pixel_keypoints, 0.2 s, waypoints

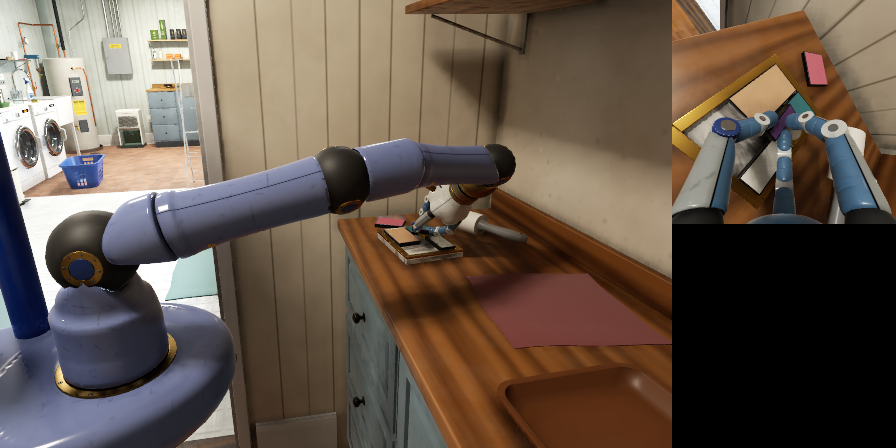R 197 3 1024, -34 43 84, 79 -35 50, 13, tips 0 -16 146, 9 6 144, -14 9 147. Base. Camera 409, -2 -94 -34

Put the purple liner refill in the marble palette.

R615466502583505505589501498t500503499i500500500m504496498 B500500500
